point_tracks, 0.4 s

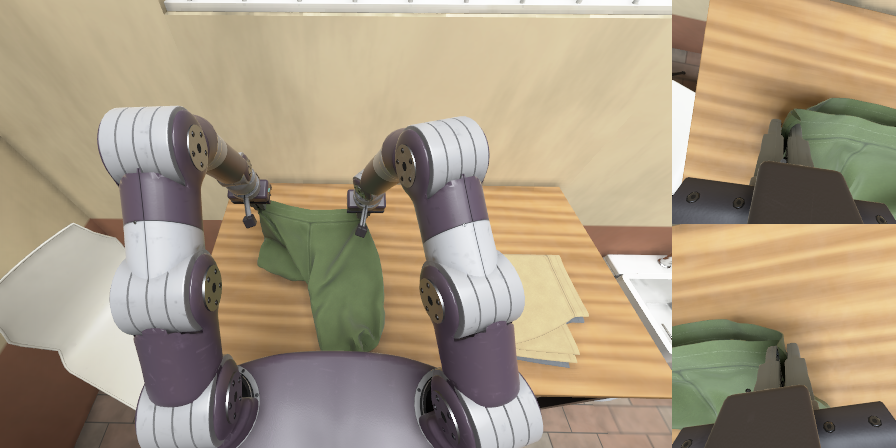R 76 -32 838, 0 26 97, 100 0 0, 9. L -213 -55 818, 0 26 97, 100 1 0, 8. Base. Camera 1605, 0 -60 -80
0: (365.7, 197.5, 0.722)
1: (356.4, 211.8, 0.838)
2: (366.4, 211.9, 0.838)
10: (246.6, 187.4, 0.702)
11: (264.0, 203.5, 0.818)
12: (253.9, 203.4, 0.818)
base: (0.000, 0.000, 0.000)

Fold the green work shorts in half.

0: (380.7, 180.0, 0.641)
1: (368.8, 193.0, 0.760)
2: (378.6, 193.0, 0.760)
10: (243.9, 173.0, 0.632)
11: (263.0, 187.2, 0.751)
12: (253.4, 187.1, 0.751)
